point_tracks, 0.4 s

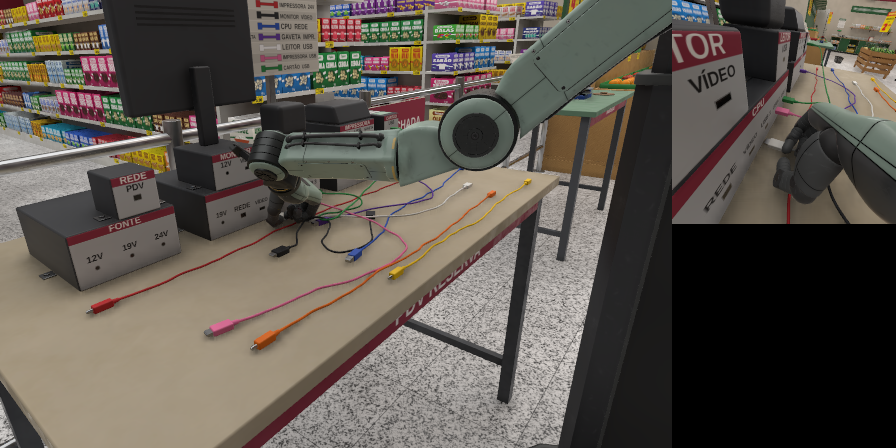R -118 -6 994, -33 70 63, 65 -31 69, 0, tips 21 42 131, 24 69 130, 8 52 90, -14 48 80. Base. Camera 365, -3 -93 -37
0: (297.0, 179.4, 0.918)
1: (279.2, 221.7, 0.987)
2: (285.8, 219.0, 1.001)
3: (0.021, 0.042, 0.131)
4: (0.024, 0.069, 0.130)
5: (0.008, 0.052, 0.090)
6: (-0.014, 0.048, 0.080)
base: (0.000, 0.000, 0.000)

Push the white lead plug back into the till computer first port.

0: (293.5, 184.7, 0.898)
1: (275.7, 227.7, 0.966)
2: (282.5, 224.8, 0.980)
3: (0.022, 0.043, 0.129)
4: (0.024, 0.070, 0.132)
6: (-0.013, 0.048, 0.079)
